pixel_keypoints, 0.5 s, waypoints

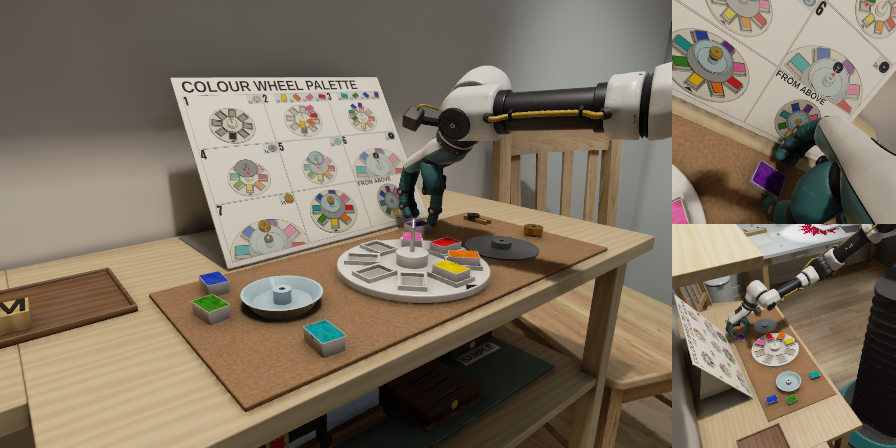R 146 -18 802, 1 96 29, -45 -25 86, 41, tips 15 19 124, 24 75 125, 6 75 125, -10 40 66, -21 39 59. Base. Camera 256, -1 -96 -29

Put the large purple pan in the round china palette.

R586391505593502508573489503t500503500i500497500m500498500r500499500l500500499
